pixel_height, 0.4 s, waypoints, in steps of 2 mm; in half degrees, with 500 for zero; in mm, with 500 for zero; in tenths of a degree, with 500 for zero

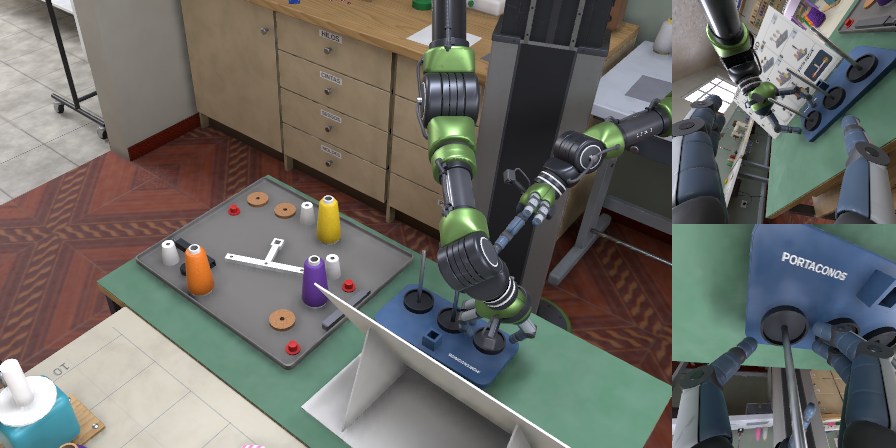R 280 916 814, 5 95 32, -94 -6 33, 61, tips 0 -39 145, 12 39 146, -12 39 147. L 328 817 963, -58 8 -81, -31 90 31, 126, tips 0 75 145, 12 -74 147, -12 -74 147. Base. Camera 1787, 0 63 77, 100 0 0

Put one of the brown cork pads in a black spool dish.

R503282497500500500501t500500500i500500500m500501500 L511235485i500500500m500500500 B500500500
